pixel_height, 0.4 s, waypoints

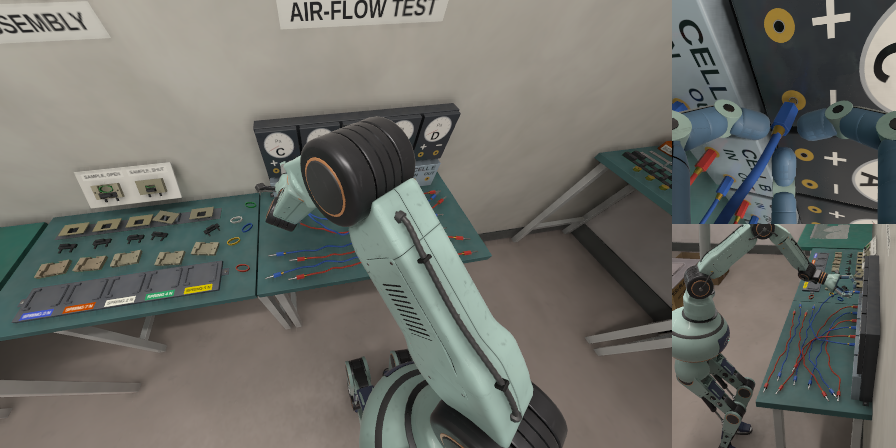R -146 528 593, -5 32 95, 61 -74 28, 23, tips 0 -20 133, 16 10 132, -17 10 133. Base. Head -10 54. Camera 693, 0 81 59, 100 0 0

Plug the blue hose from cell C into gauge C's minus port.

R293174164500500500490t500505500i496497500m504498500 B500500500 E499499
